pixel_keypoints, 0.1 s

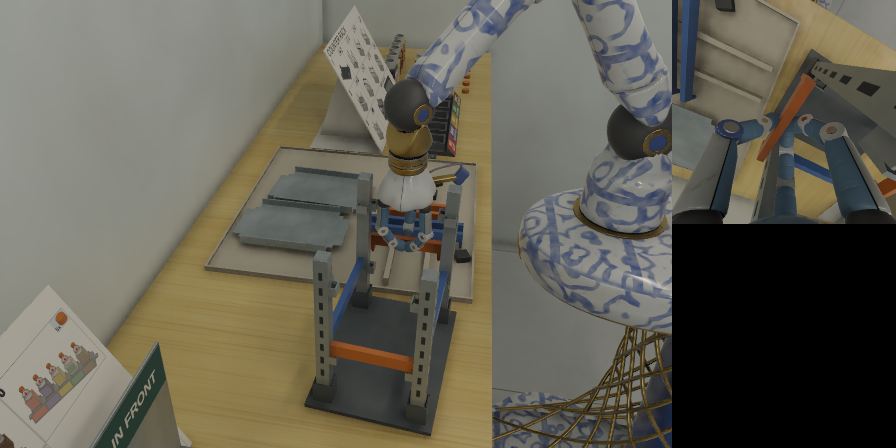R 116 30 1055, 4 79 61, -29 59 -75, 4, tips 0 -14 146, 7 6 144, -4 6 144. Base. Camera 749, 0 -84 -55

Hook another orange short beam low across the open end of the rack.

R570440503569522504565537501t500521488i481486485m519485484 B500500500
